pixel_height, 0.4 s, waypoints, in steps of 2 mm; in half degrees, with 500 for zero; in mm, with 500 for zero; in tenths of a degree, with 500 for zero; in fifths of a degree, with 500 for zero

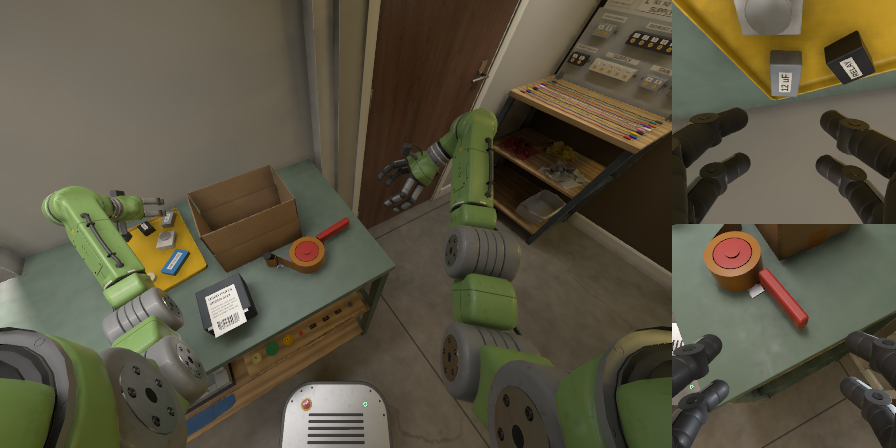R 152 504 508, -64 77 -3, -5 0 100, 85, tips 19 -50 147, 18 50 146, -18 50 146, -18 -50 146. L -593 587 510, -12 77 63, -98 0 -19, 49, tips 18 32 147, 18 -33 147, -18 -33 147, -18 32 147. Base. Head 0 52. Camera 1565, 0 79 61, 100 0 0

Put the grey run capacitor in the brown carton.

R387191530500500500501t500500500i500500500m500500500r500500500 L165215445500501500499t500500500i500500500m500500500r500500500 B500500500 E499500
